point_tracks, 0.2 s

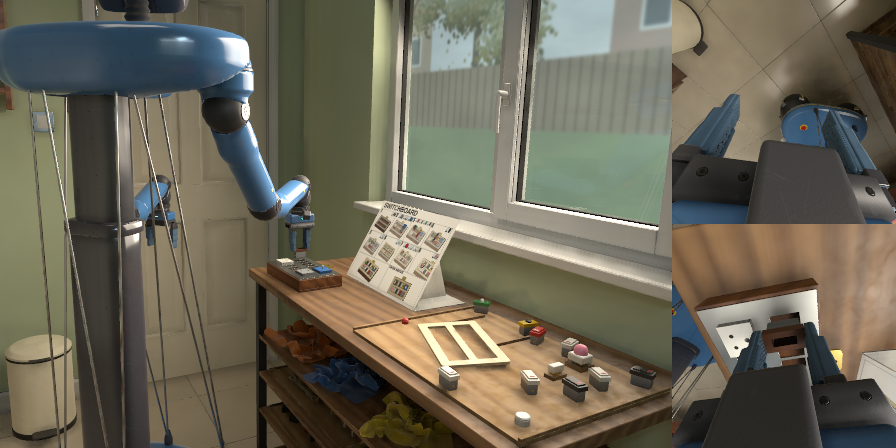R -132 83 1998, -2 98 18, 86 -8 50, 44. L -655 74 2082, -2 98 18, 94 8 -34, 94. Base. Camera 548, 2 -98 -18
0: (298.8, 213.3, 1.976)
1: (290.5, 247.0, 1.982)
2: (306.4, 245.2, 2.014)
10: (159.9, 211.2, 2.060)
11: (173.7, 244.1, 2.062)
12: (148.6, 241.2, 2.101)
base: (0.000, 0.000, 0.000)

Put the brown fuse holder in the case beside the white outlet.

0: (298.9, 215.7, 1.977)
1: (291.9, 249.2, 1.986)
2: (305.3, 247.7, 2.013)
10: (159.9, 211.2, 2.060)
11: (173.7, 244.1, 2.062)
12: (148.7, 241.2, 2.101)
